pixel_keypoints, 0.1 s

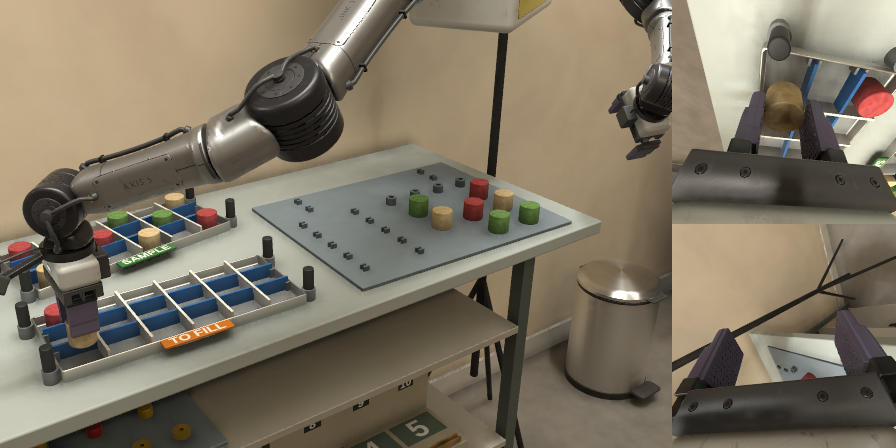R 585 -187 1573, -7 33 94, 23 92 -31, 94. L -354 130 1083, 0 91 42, -55 -35 76, 37. Base. Camera 644, 0 -91 -42

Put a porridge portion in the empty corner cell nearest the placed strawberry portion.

R816317500 L227528499235632497245658500 B500500500
